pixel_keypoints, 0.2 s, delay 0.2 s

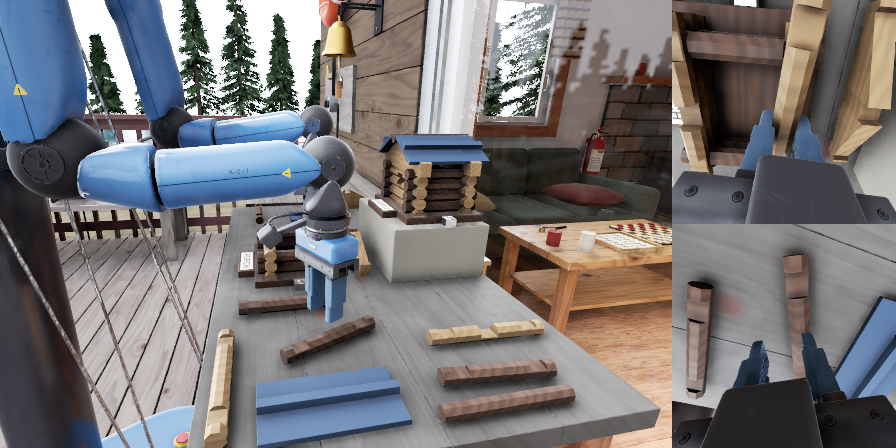R -17 129 585, -3 95 32, 64 26 -73, 36. L -49 -1 862, -3 95 32, 100 0 10, 22. Base. Camera 362, 2 -95 -31

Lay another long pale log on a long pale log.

R495526477485623479504649473 L482428481486506480478506481 B500500500
